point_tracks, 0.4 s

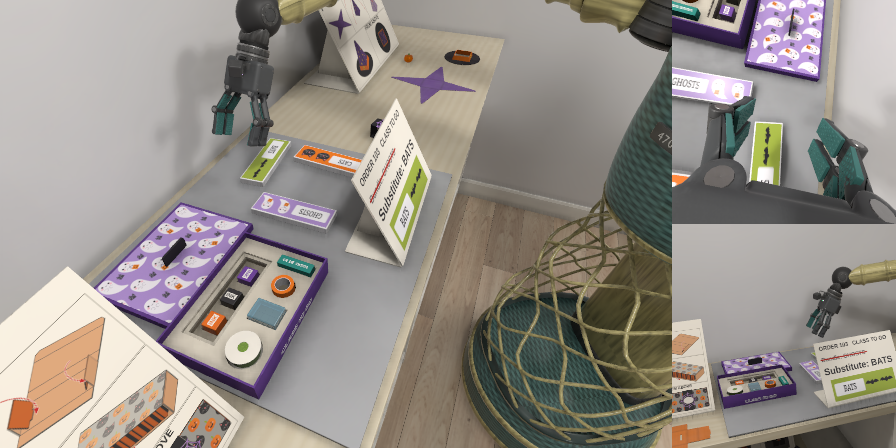R -202 -188 799, -24 92 31, -88 -34 34, 80. Base. Camera 561, -2 -70 -71
0: (248.4, 73.9, 0.762)
1: (258.0, 139.7, 0.782)
2: (220.3, 127.3, 0.816)
base: (0.000, 0.000, 0.000)

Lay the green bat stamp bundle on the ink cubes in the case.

0: (265.1, 81.6, 0.829)
1: (280.2, 140.8, 0.850)
2: (240.0, 133.8, 0.872)
